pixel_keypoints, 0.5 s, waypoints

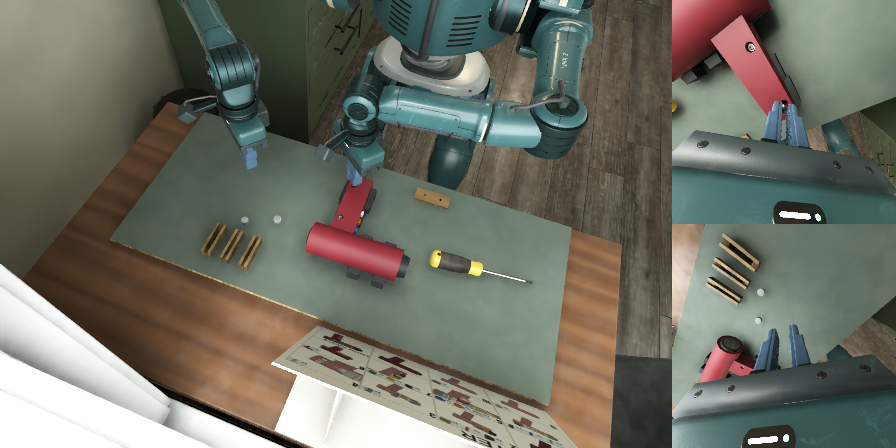R -165 -126 879, -3 54 84, -47 -75 46, 16. L 38 -96 944, -3 53 84, -48 -75 46, 8. Base. Camera 839, 3 -53 -85

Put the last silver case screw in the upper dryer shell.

L521377519514431515520441518 B500500500
